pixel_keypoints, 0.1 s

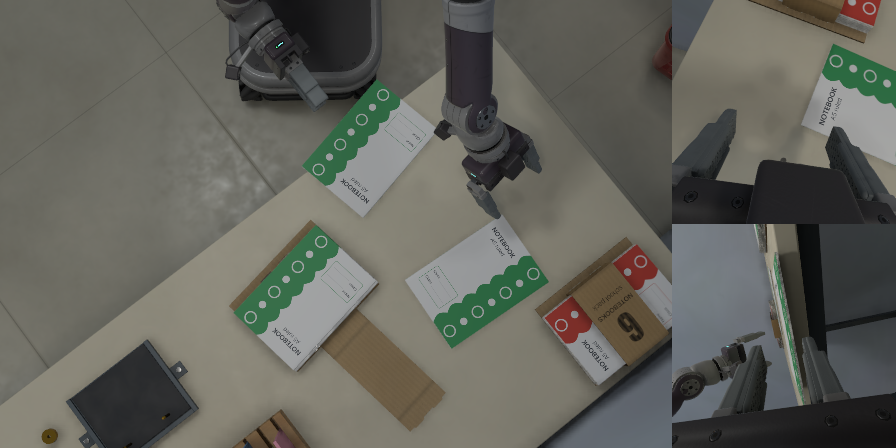R -33 -219 1376, 62 78 4, -9 2 100, 38. L 295 -61 1304, 45 49 75, -67 74 -7, 94. Base. Camera 1362, 0 -11 -99

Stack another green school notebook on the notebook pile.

R452233514493305507492316507 L665398500667495498710418498 B500500500
